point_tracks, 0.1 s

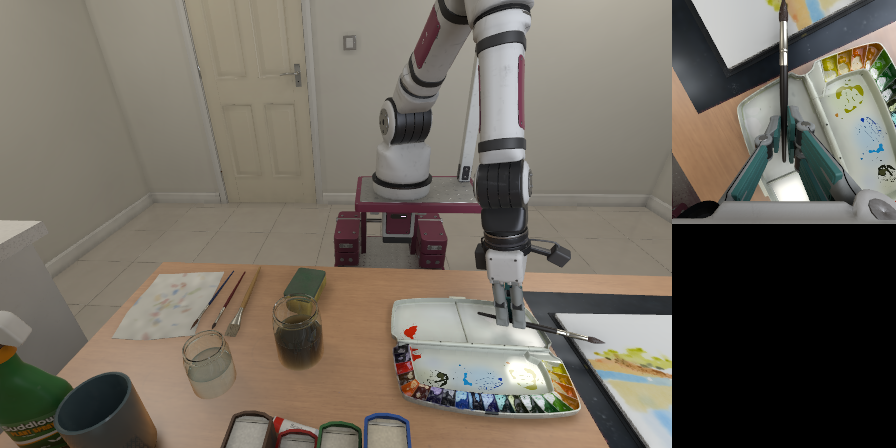R 311 161 590, 25 90 36, -51 44 -74, 8. Camera 1218, -4 -87 -49
0: (506.1, 255.3, 0.546)
1: (511.0, 308.7, 0.600)
2: (509.2, 318.7, 0.579)

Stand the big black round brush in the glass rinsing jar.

0: (505.3, 242.4, 0.533)
1: (507.3, 299.9, 0.585)
2: (506.2, 306.9, 0.570)
